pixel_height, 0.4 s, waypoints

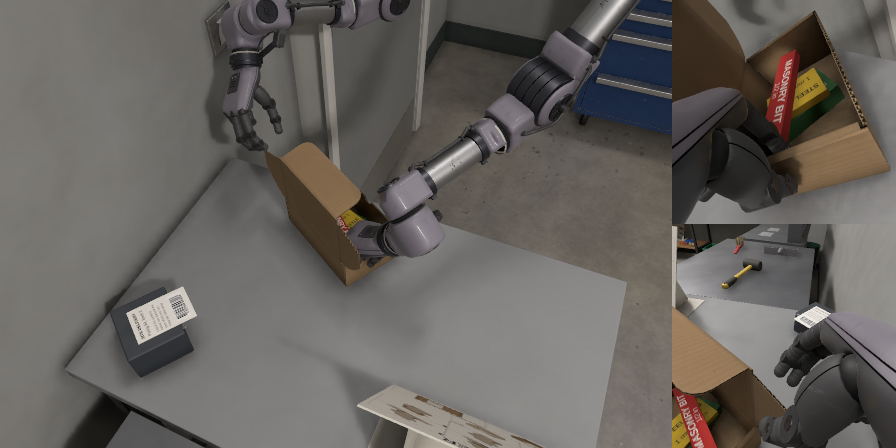R -174 787 855, 42 86 -28, -54 -1 -84, 40, tips 15 19 124, 23 74 125, 5 74 126, -11 40 66, -27 38 60. L 16 964 675, -6 100 2, 78 6 -63, 3, tips 11 -37 124, 21 -53 125, 5 -58 123, -12 -43 56, -28 -40 51. Base. Camera 1012, -4 78 62, 100 5 0

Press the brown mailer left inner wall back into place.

R266152161501501501499t500500500i500500500m500500500r500500500l500500500 L369259037502499499497t508465483i499516493m500515494r500500500l500500500 B500500500
